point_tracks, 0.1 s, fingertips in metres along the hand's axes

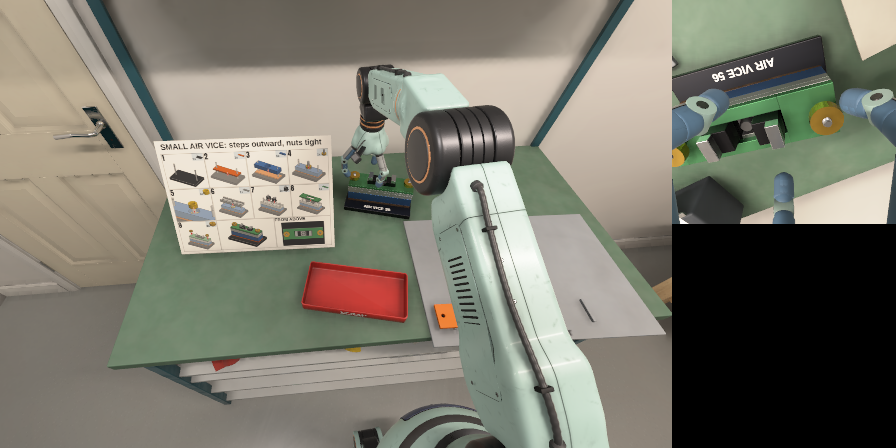R 88 -148 841, 1 61 79, -55 -66 51, 90, tips 0 -53 146, 46 27 147, -46 26 147. Base. Head -5 52. Camera 700, 0 -62 -79
0: (369.7, 134.8, 0.746)
1: (378.3, 182.1, 0.813)
2: (354.7, 160.0, 0.869)
3 thumb: (0.000, -0.053, 0.146)
4 index: (0.046, 0.027, 0.147)
5 middle: (-0.046, 0.026, 0.147)
base: (0.000, 0.000, 0.000)
head: (-0.089, 0.908)

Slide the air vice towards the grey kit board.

0: (369.0, 135.0, 0.748)
1: (377.3, 182.5, 0.813)
2: (354.3, 160.5, 0.870)
3 thumb: (0.000, -0.053, 0.147)
4 index: (0.046, 0.026, 0.147)
5 middle: (-0.045, 0.026, 0.147)
